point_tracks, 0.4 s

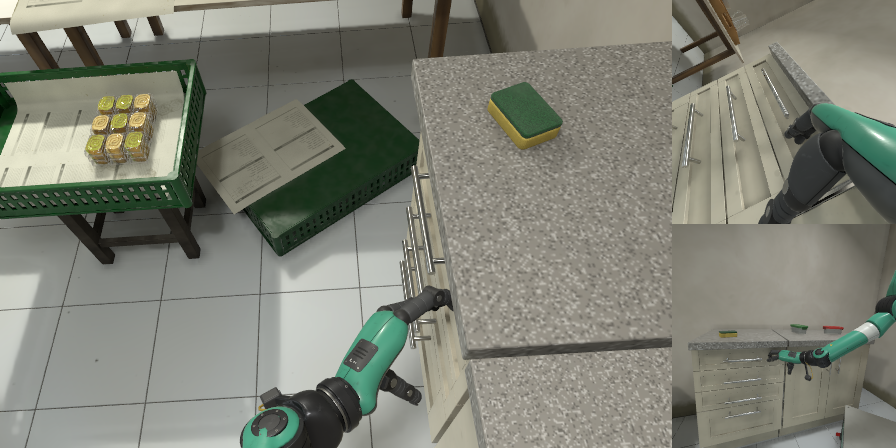R 131 179 727, 72 23 65, 31 -95 -1, 119, tips 21 -14 152, 30 130 154, 5 131 154. Camera 702, -5 -54 -84
0: (369.2, 341.4, 0.649)
1: (411.2, 393.6, 0.728)
2: (441.0, 301.5, 0.727)
3: (0.021, -0.014, 0.152)
4: (0.030, 0.130, 0.154)
5: (0.005, 0.131, 0.154)

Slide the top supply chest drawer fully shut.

0: (372.4, 340.8, 0.649)
1: (413.5, 393.9, 0.727)
2: (443.9, 301.9, 0.727)
